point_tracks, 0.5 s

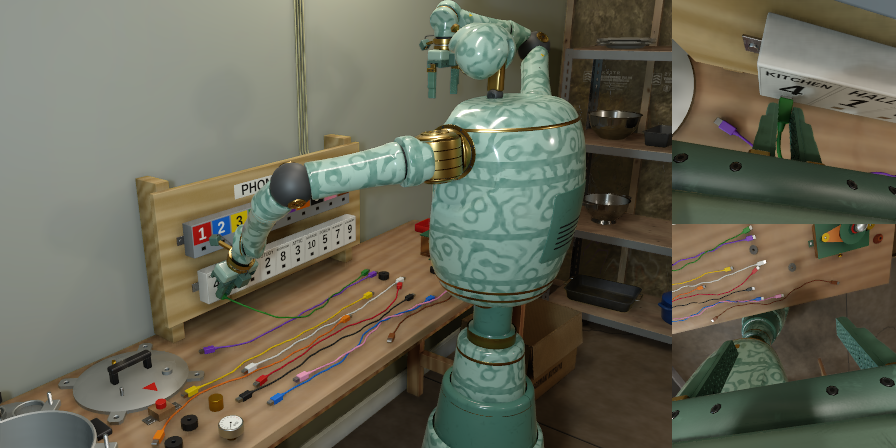R 316 -389 1830, 2 95 32, 65 -25 72, 110. L -296 179 1638, -42 65 63, 65 -26 71, 14. Base. Camera 818, -2 -95 -32
0: (443.8, 48.7, 1.792)
1: (430.2, 93.2, 1.783)
2: (453.5, 88.9, 1.876)
10: (237.2, 262.9, 1.562)
11: (227.6, 288.6, 1.650)
12: (217.5, 293.0, 1.626)
base: (0.000, 0.000, 0.000)

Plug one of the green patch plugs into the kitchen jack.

0: (442.8, 48.9, 1.794)
1: (429.3, 93.4, 1.785)
2: (452.7, 89.0, 1.878)
10: (235.0, 262.9, 1.568)
11: (222.7, 288.3, 1.652)
12: (216.7, 290.9, 1.638)
